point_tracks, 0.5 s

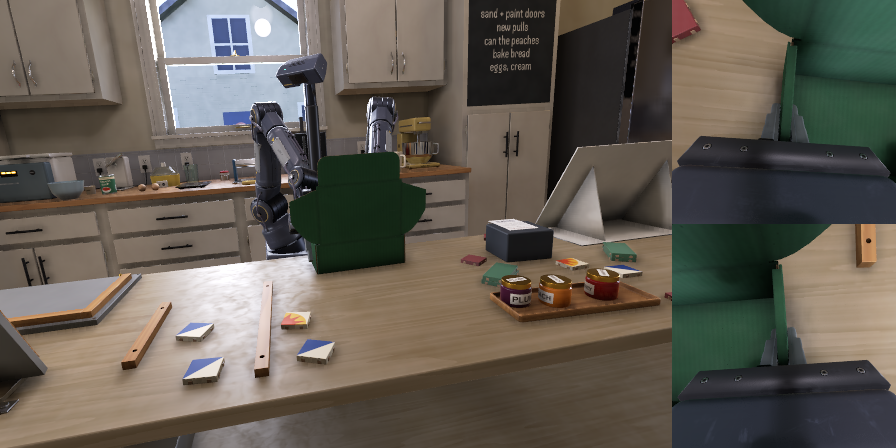R -58 86 955, 15 94 -29, -98 9 -20, 9. L 161 59 997, 15 94 -30, -98 9 -20, 10. Base. Camera 1142, -6 -97 -22
0: (307.5, 213.1, 0.990)
1: (318.7, 254.9, 0.957)
2: (307.8, 256.1, 0.952)
10: (385.1, 204.1, 1.034)
11: (388.1, 244.8, 0.994)
12: (398.4, 243.7, 1.000)
base: (0.000, 0.000, 0.000)

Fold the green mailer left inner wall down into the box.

0: (307.9, 214.4, 0.991)
1: (318.3, 256.3, 0.959)
2: (308.4, 257.4, 0.954)
10: (385.1, 210.0, 1.036)
11: (389.3, 250.9, 0.999)
12: (398.4, 249.7, 1.005)
base: (0.000, 0.000, -0.001)
